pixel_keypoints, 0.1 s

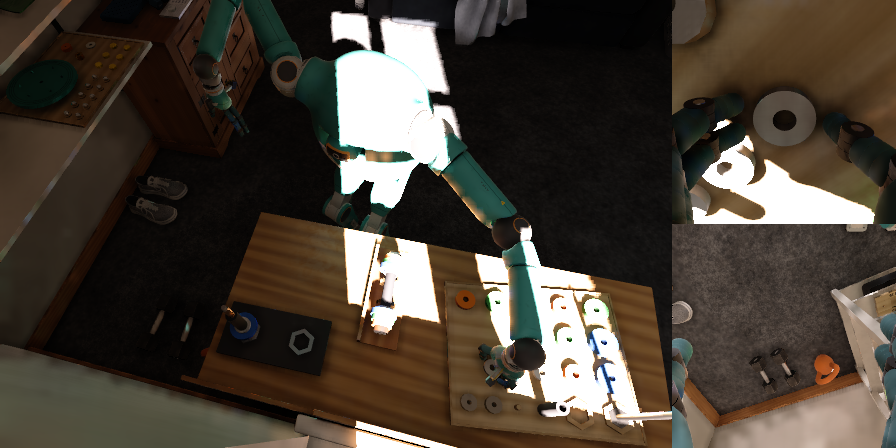R -381 -358 1340, 3 47 88, 83 48 -29, 126, tips 0 -75 146, 12 74 147, -12 74 147. L 444 404 1071, 4 47 88, -61 -69 39, 54, tips 0 36 145, 12 -35 146, -12 -35 146. Base. Camera 1181, -4 -48 -88

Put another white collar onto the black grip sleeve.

R381308500t500500500i500500500m500500500 L670703505644695506667731503t500500500i500500500m500500500
